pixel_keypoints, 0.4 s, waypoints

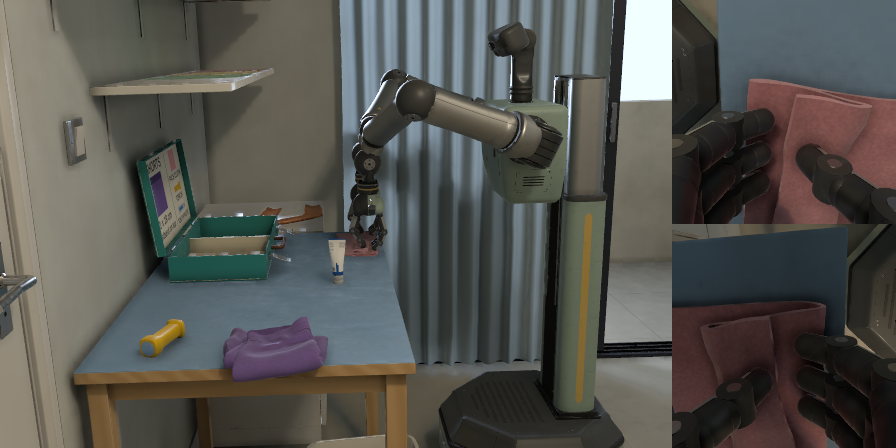R 93 14 2187, 3 97 24, 100 -3 0, 14, tips 0 -16 145, 23 15 146, 0 15 147, -23 15 147. L 95 54 2030, 2 97 24, -100 2 1, 15, tips 0 17 145, 23 -15 147, 0 -16 147, -23 -15 147. Base. Camera 1352, -3 -97 -24

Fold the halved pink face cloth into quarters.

R528451500t500499501i500500500m500500500r500500500 L531467500t500500500i500500500m500500500r500500500 B500500500
